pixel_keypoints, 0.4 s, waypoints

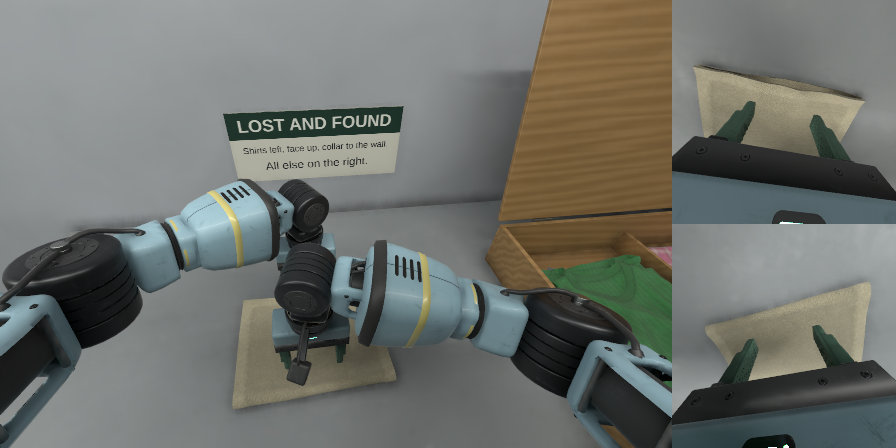R -38 229 531, -1 76 65, -99 8 -10, 77. L -59 127 662, -1 77 64, 99 -8 10, 77. Base. Head 0 40. Camera 604, 0 -77 -64

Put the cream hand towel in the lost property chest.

R476668590504714576452723578 L468556565 B500500500 E500501
